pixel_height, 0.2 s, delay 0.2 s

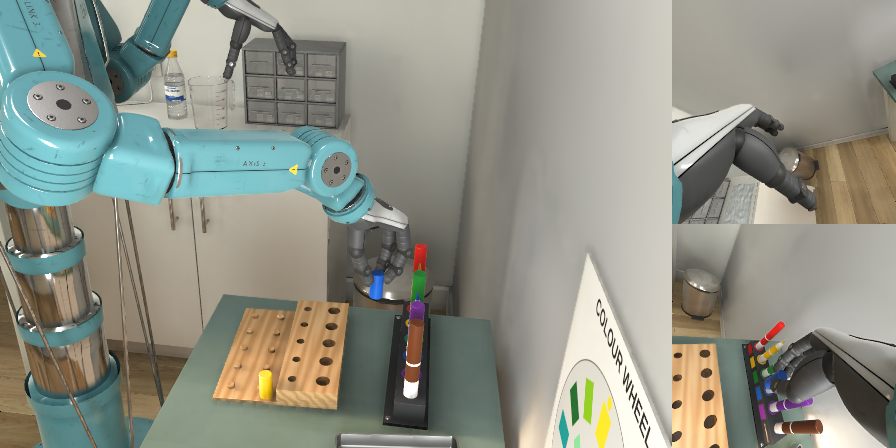R 62 465 765, 0 100 1, 82 0 57, 10, tips 15 36 123, 24 60 125, 6 62 125. L -134 290 1189, 0 100 0, -94 0 -33, 96, tips 15 12 123, 21 -106 124, 4 -106 125. Base. Camera 630, 1 45 89, 100 -2 0

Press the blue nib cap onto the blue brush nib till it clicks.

R417265188499516500490t501512496i499495498m500493497 L259069340
